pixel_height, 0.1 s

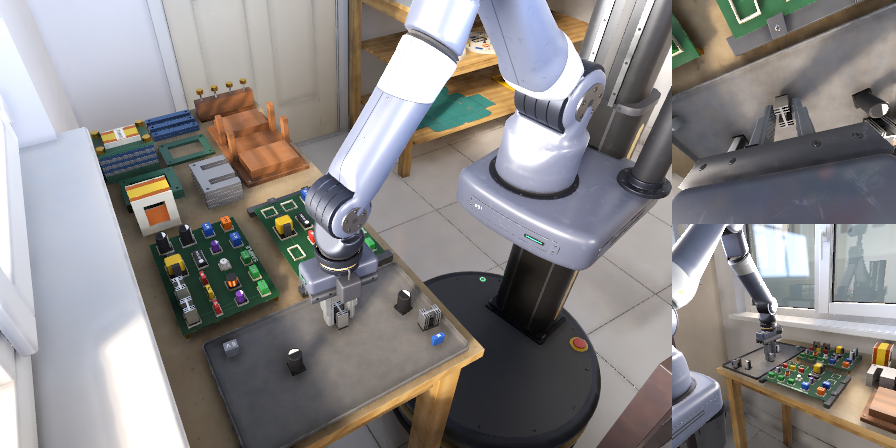R -7 626 495, -1 100 -1, 90 1 43, 27. Base. Camera 655, -1 66 75, 100 2 0

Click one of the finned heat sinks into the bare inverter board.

R339312026500500500473 B500500500
